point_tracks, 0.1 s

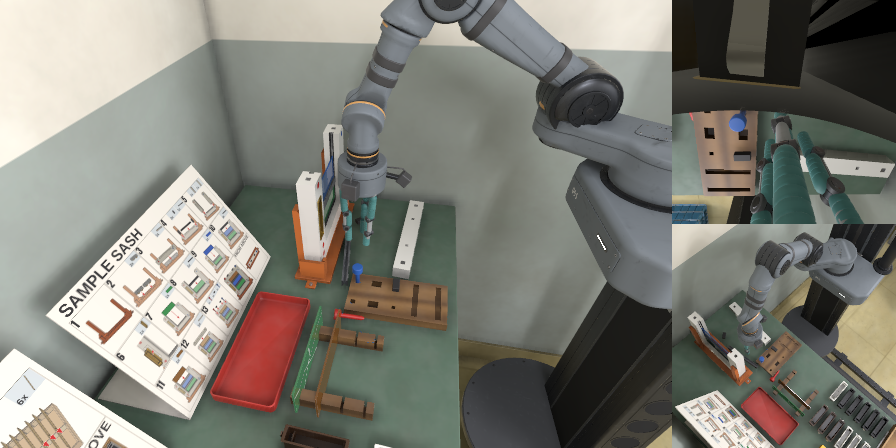R 55 23 910, 1 77 64, -58 -52 63, 34. Base. Camera 1468, -3 -77 -64
0: (360.2, 190.6, 0.833)
1: (365.8, 239.2, 0.893)
2: (351.3, 226.8, 0.927)
base: (0.000, 0.000, 0.000)

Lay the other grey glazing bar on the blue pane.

0: (356.2, 203.4, 0.846)
1: (360.0, 251.0, 0.905)
2: (348.3, 237.2, 0.942)
